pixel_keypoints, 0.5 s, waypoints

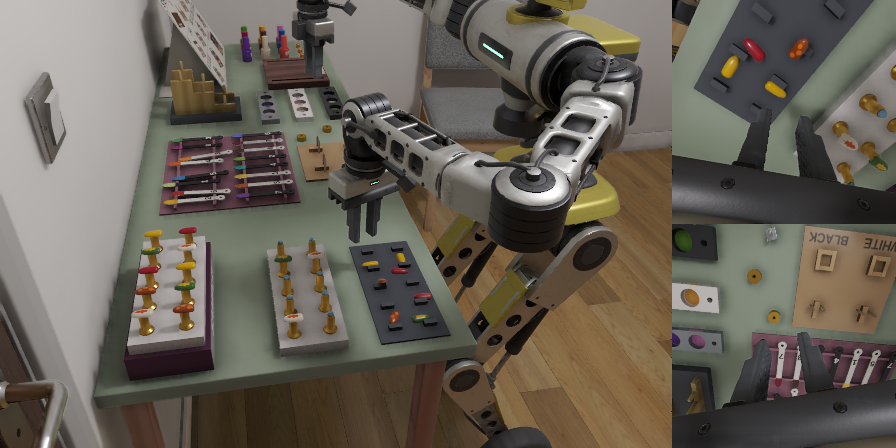R -51 -352 1295, -1 82 57, 49 50 -71, 27. L 45 12 953, -1 82 57, -83 32 -47, 25. Base. Camera 636, 1 -82 -57

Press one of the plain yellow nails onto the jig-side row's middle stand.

R476189500 L569431538552522544576518527 B500500500
